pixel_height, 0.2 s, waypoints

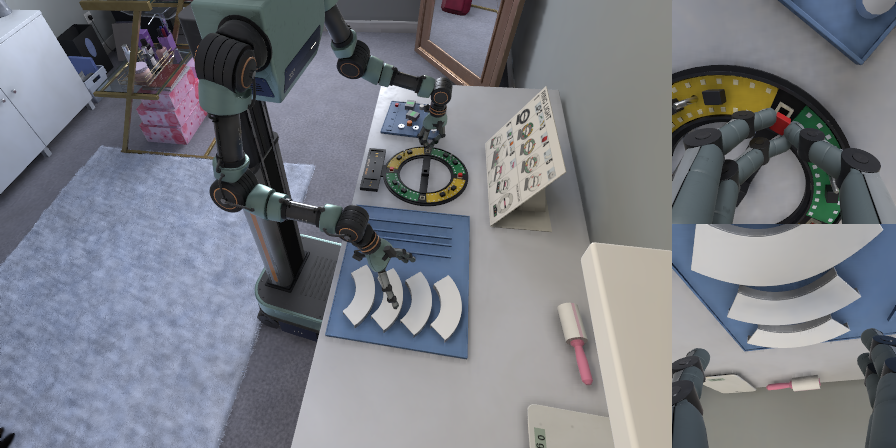R 98 984 604, 52 83 -19, 34 0 94, 126, tips 0 -75 146, 12 74 147, -12 74 147. L 275 1073 1257, -7 100 3, 96 6 27, 0, tips 0 9 144, 12 -14 147, -12 -1 144. Base. Camera 1121, -6 77 64, 100 8 0

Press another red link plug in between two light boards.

R400279137501500500500i500500500m500500500 L429146036500500500500t500490495i500518492m500501500 B500500500
